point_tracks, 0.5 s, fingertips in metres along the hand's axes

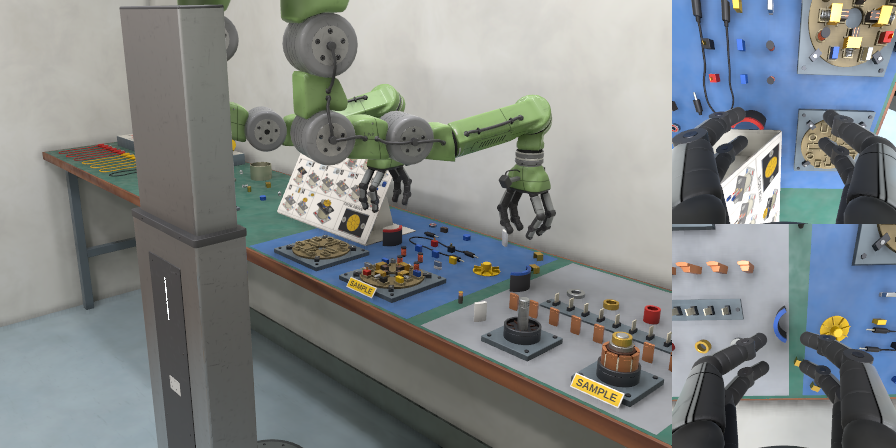R 423 11 1586, 2 95 30, -64 -22 74, 36, tips 18 -26 146, 18 26 147, -18 26 147, -18 -26 146. L 126 -56 1810, 1 95 30, -77 20 -60, 85, tips 18 51 147, 18 -51 147, -18 -51 147, -18 50 147. Base. Camera 641, -2 -95 -30
0: (527.2, 175.7, 1.550)
1: (534.1, 230.7, 1.566)
2: (513.5, 225.1, 1.607)
3 thumb: (0.018, -0.026, 0.146)
4 index: (0.018, 0.026, 0.147)
5 middle: (-0.018, 0.026, 0.147)
6 ring: (-0.018, -0.026, 0.146)
10: (384.8, 155.0, 1.774)
11: (369.1, 204.9, 1.778)
12: (399.1, 197.6, 1.841)
13 thumb: (0.018, 0.051, 0.147)
14 index: (0.018, -0.051, 0.147)
15 middle: (-0.018, -0.051, 0.147)
16 ring: (-0.018, 0.050, 0.147)
base: (0.000, 0.000, 0.000)

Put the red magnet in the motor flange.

0: (531.7, 178.8, 1.547)
1: (538.4, 233.9, 1.563)
2: (517.7, 228.1, 1.604)
10: (388.7, 156.0, 1.770)
11: (372.5, 206.0, 1.774)
12: (402.7, 198.7, 1.838)
16 ring: (-0.018, 0.051, 0.147)
base: (0.000, -0.001, -0.001)
